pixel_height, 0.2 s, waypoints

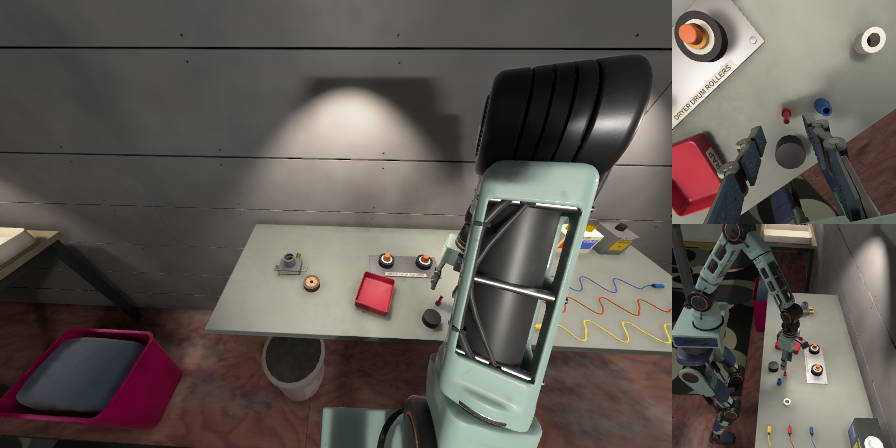R 334 590 397, 0 100 0, 89 0 -46, 50. Base. Camera 685, 0 65 76, 100 0 0

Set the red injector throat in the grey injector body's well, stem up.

R444288086500500500476 B500500500
